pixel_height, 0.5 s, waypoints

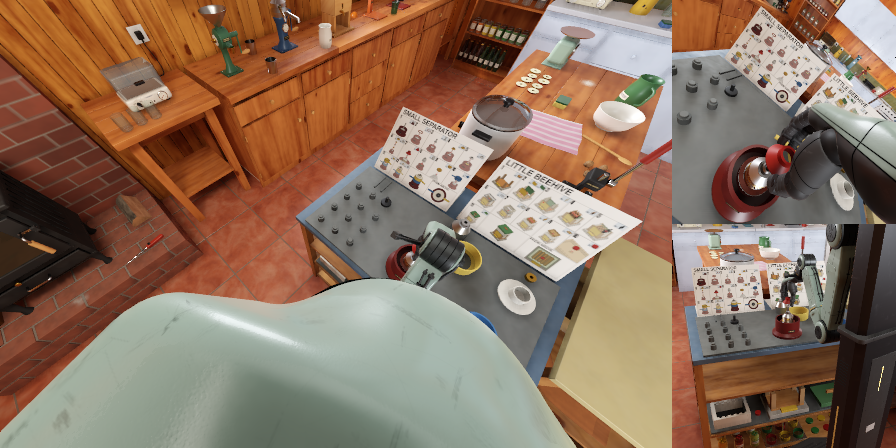R 275 654 307, 0 100 1, 60 0 80, 50, tips 20 21 149, 31 90 150, 8 90 150, -14 51 68. Base. Camera 852, 0 85 52, 100 0 0

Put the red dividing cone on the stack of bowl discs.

R415255139500500500486t501509499i500496500m500496499r500500500
